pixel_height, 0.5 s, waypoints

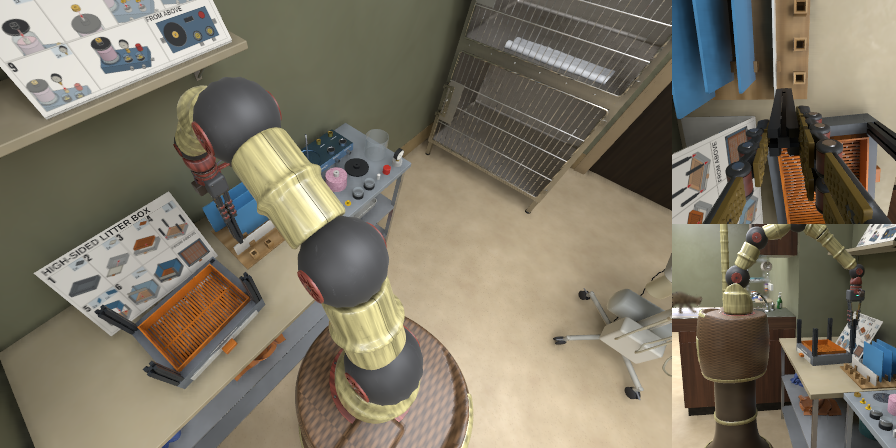R -345 791 596, 0 100 1, 74 1 -67, 25. Base. Camera 1075, 0 82 57, 100 0 0

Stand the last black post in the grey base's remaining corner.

R188227276500492500475 B500500500
